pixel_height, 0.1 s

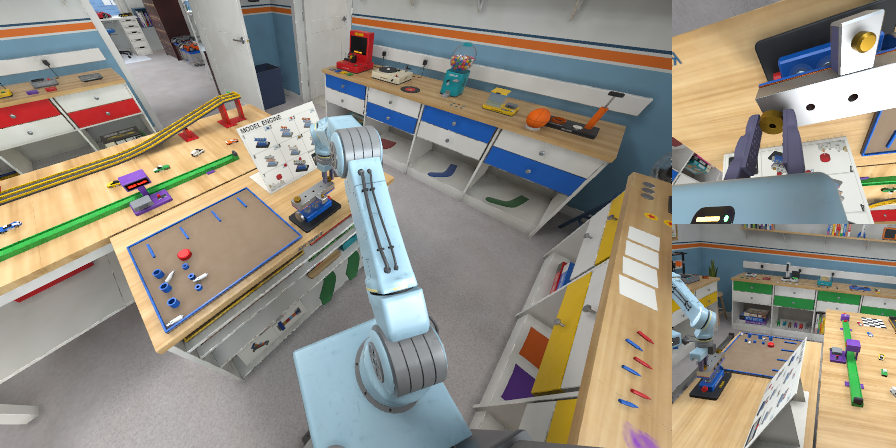R -40 555 732, 0 100 0, -72 0 -70, 24. Base. Camera 695, 0 75 66, 100 0 0

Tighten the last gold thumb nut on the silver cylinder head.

R324178139500556500491 B500500500
